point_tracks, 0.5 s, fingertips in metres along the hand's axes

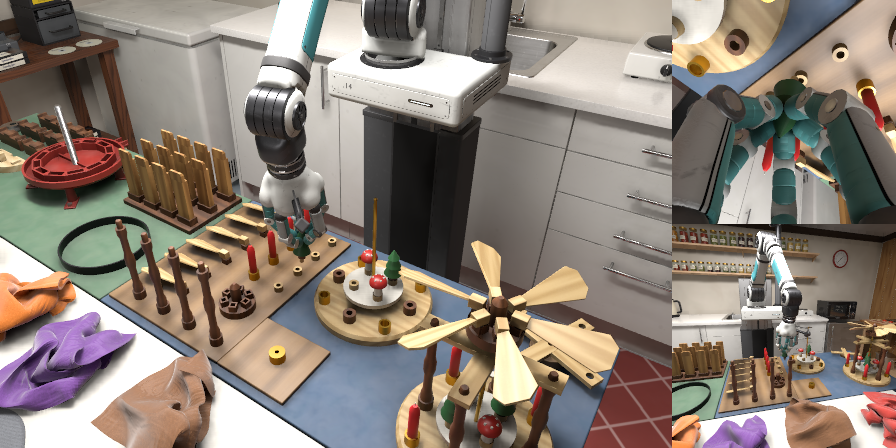R -60 16 942, 10 69 72, -75 -42 51, 14, tips 0 -15 146, 14 -5 147, 9 12 146, -8 12 146, -14 -5 146. Base. Camera 1509, -2 -82 -57
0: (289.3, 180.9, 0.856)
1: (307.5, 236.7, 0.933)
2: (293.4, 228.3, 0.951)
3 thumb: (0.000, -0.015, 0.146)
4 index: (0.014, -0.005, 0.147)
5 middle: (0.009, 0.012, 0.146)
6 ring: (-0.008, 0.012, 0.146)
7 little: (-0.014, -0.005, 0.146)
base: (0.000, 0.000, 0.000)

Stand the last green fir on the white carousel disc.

0: (303.7, 188.2, 0.806)
1: (326.2, 248.2, 0.877)
2: (322.9, 240.4, 0.892)
3 thumb: (0.000, -0.009, 0.142)
4 index: (0.001, -0.001, 0.139)
5 middle: (0.003, 0.003, 0.140)
6 ring: (-0.001, 0.003, 0.140)
7 little: (-0.002, -0.001, 0.139)
